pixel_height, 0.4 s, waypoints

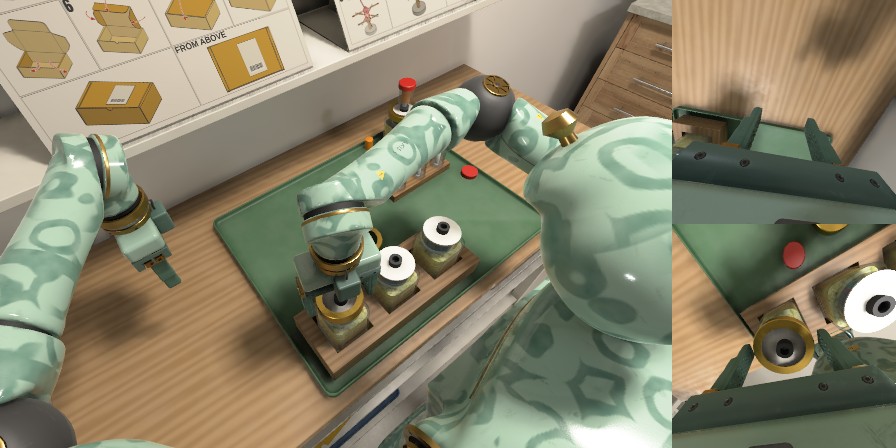R -14 519 256, 0 100 -1, 93 0 36, 89. L -295 482 300, -1 100 0, -59 0 81, 60. Base. Camera 662, -3 79 61, 100 4 0

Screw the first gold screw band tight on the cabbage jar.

R339296142500500500465 L163263180
